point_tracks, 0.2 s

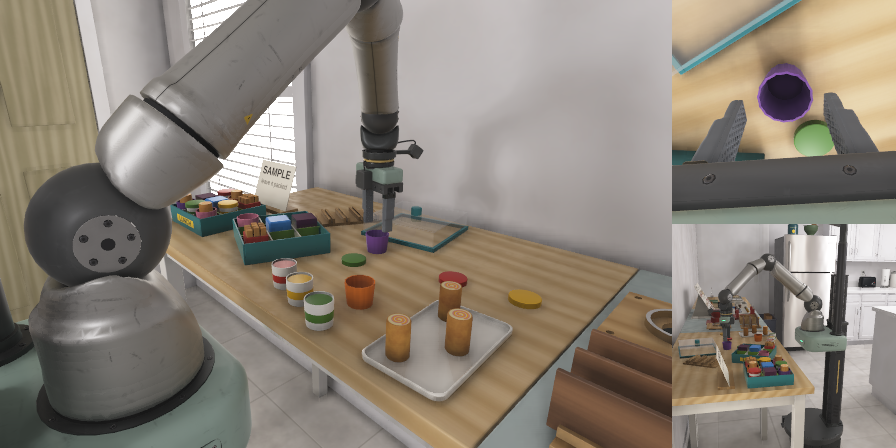R 89 -6 877, 1 95 32, 46 28 -84, 64. Base. Camera 339, -1 -95 -31
0: (377.6, 164.7, 0.839)
1: (366.1, 215.0, 0.913)
2: (387.5, 225.8, 0.842)
base: (0.000, 0.000, 0.000)

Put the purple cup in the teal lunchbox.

0: (377.6, 166.6, 0.840)
1: (366.1, 216.7, 0.914)
2: (387.4, 227.6, 0.843)
